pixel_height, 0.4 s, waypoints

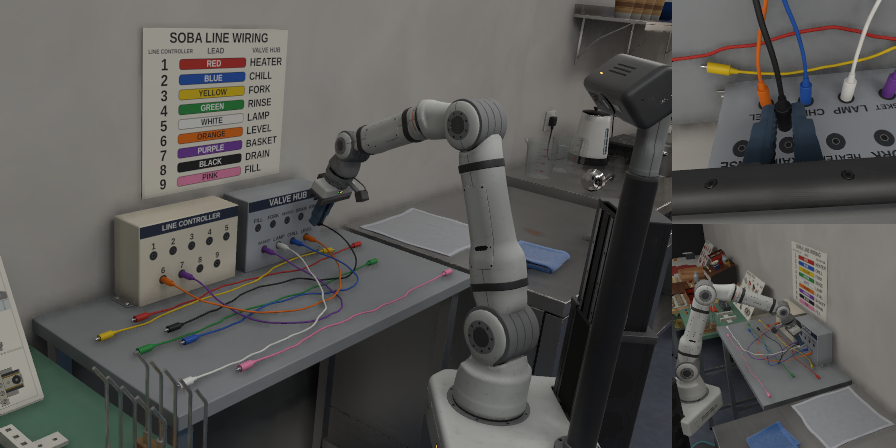R 3 564 1717, -31 91 26, -65 0 -76, 13. Base. Camera 681, 3 32 95, 100 -9 0

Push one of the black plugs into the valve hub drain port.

R311217118501500501487 B500500500
